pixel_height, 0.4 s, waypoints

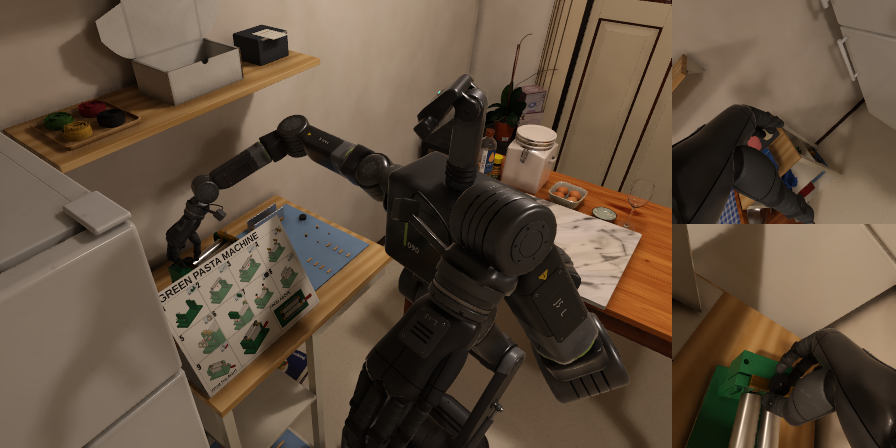R -451 948 1075, -1 100 1, -73 0 -68, 25, tips 21 25 125, 21 68 126, 0 63 125, -10 41 62, -22 41 56. L 57 468 295, 0 100 0, 77 0 63, 96, tips 15 12 123, 21 -106 124, 4 -106 125, -13 -107 122, -28 -104 102. Base. Camera 1090, -1 61 79, 100 2 0

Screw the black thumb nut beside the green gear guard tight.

R187259141500500500496t486503499i511490499m513504499r500500500l500500500 L395403622500500500500 B500500500
